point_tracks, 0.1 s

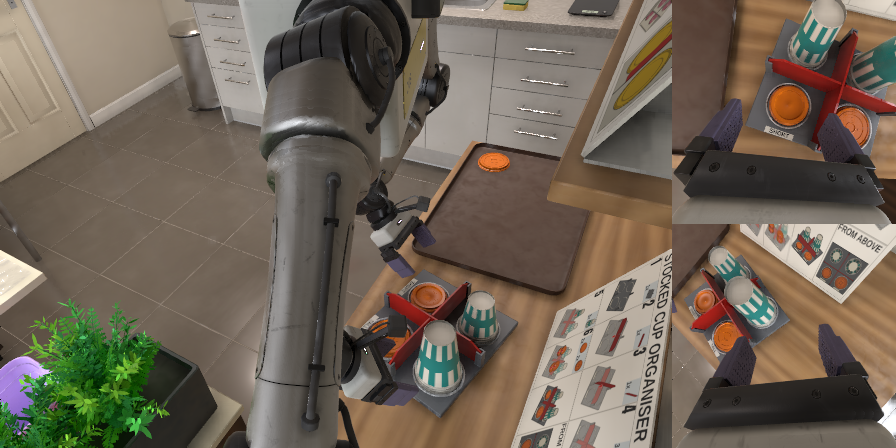R 90 230 773, 75 33 57, 30 60 -74, 78. L 176 69 1080, 65 74 16, -54 60 -59, 94. Base. Camera 896, -11 -75 -65
0: (335.2, 356.2, 0.704)
1: (381.0, 345.1, 0.809)
2: (405.3, 396.7, 0.736)
10: (380.5, 213.6, 1.061)
11: (403.4, 271.6, 1.046)
12: (426.7, 238.4, 1.114)
base: (0.000, 0.000, 0.000)

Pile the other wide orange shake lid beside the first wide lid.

0: (335.3, 356.1, 0.704)
1: (381.0, 345.1, 0.809)
2: (405.4, 396.8, 0.736)
10: (390.6, 200.9, 1.096)
11: (415.7, 255.7, 1.082)
12: (434.8, 223.7, 1.152)
